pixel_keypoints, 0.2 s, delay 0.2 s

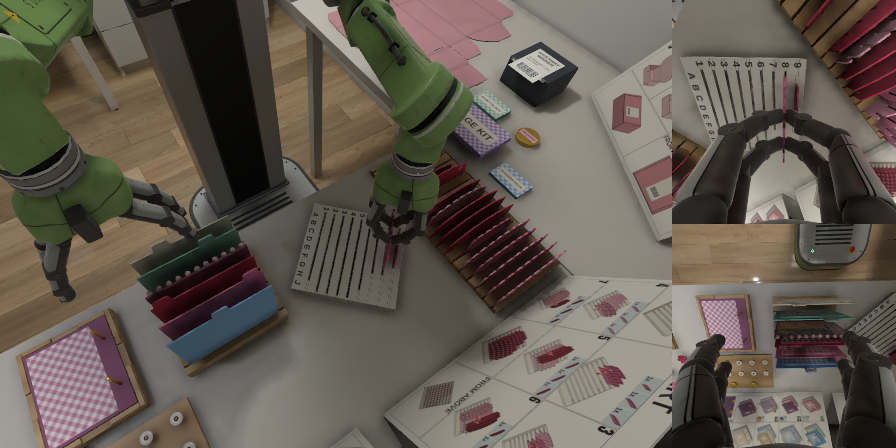R -253 30 467, -4 51 86, 83 -47 31, 126, tips 18 -74 147, 18 74 147, -18 74 147, -18 -74 147. L 95 9 658, -6 59 81, 98 20 -7, 0, tips 18 6 145, 18 -6 145, -18 -5 145, -18 6 145. Base. Camera 654, 4 -51 -86

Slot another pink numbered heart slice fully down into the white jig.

R236448500226581500347494500 L568442523559513519548510519t500469477i500542466m500541467r500459468 B500500500
